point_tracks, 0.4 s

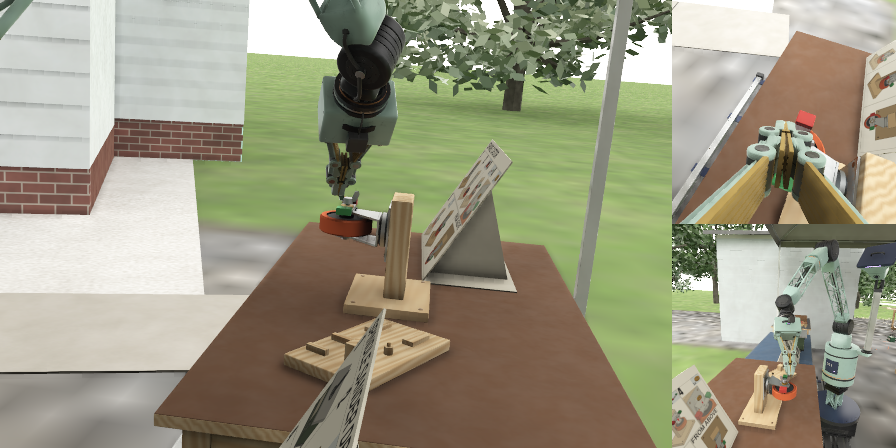R 5 -77 1421, -14 53 84, 99 4 14, 0. Base. Camera 450, 7 -97 -22
0: (347.9, 141.2, 1.321)
1: (332.6, 181.0, 1.420)
2: (343.2, 181.5, 1.423)
base: (0.000, 0.000, 0.000)

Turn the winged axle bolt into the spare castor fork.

0: (353.0, 140.2, 1.352)
1: (337.2, 179.3, 1.450)
2: (347.6, 179.9, 1.453)
